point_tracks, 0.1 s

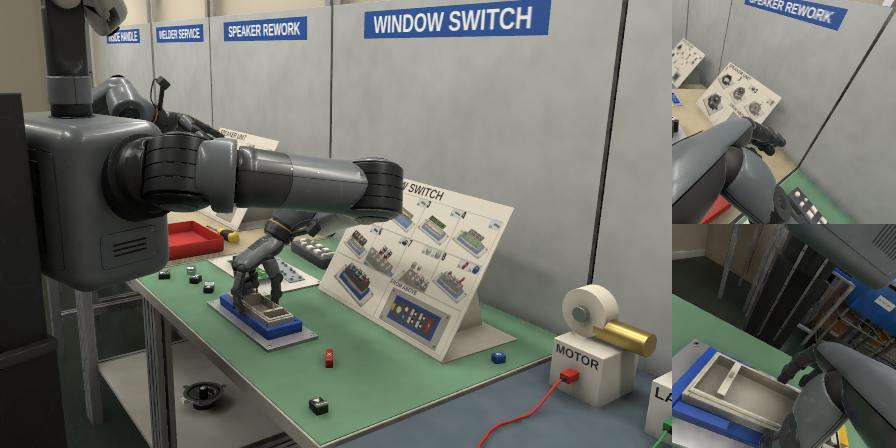R -162 159 1268, 2 99 16, -90 8 -43, 39, tips 16 7 124, 27 80 125, 6 45 64, -14 43 57. L -292 -195 1507, 84 51 18, 6 24 -97, 96, tips 17 13 122, 29 -106 123, 6 -107 125, -18 -107 121. Base. Camera 521, 2 -97 -26
0: (252.4, 243.5, 1.249)
1: (268.5, 300.1, 1.281)
2: (240.5, 304.1, 1.255)
3: (0.016, 0.007, 0.124)
4: (0.027, 0.080, 0.125)
5: (0.006, 0.045, 0.064)
6: (-0.014, 0.043, 0.057)
10: (168.3, 114.0, 1.486)
11: (209.5, 144.2, 1.450)
12: (215.9, 138.6, 1.563)
13: (0.017, 0.013, 0.122)
14: (0.029, -0.106, 0.123)
15: (0.006, -0.107, 0.125)
16: (-0.018, -0.107, 0.121)
base: (0.000, 0.000, 0.000)

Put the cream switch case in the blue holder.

0: (252.4, 237.5, 1.246)
1: (270.4, 294.1, 1.279)
2: (238.3, 298.6, 1.250)
3: (0.017, 0.002, 0.124)
4: (0.027, 0.088, 0.125)
5: (0.006, 0.043, 0.071)
6: (-0.014, 0.042, 0.061)
10: (168.4, 114.0, 1.485)
11: (209.5, 144.3, 1.450)
12: (216.0, 138.7, 1.563)
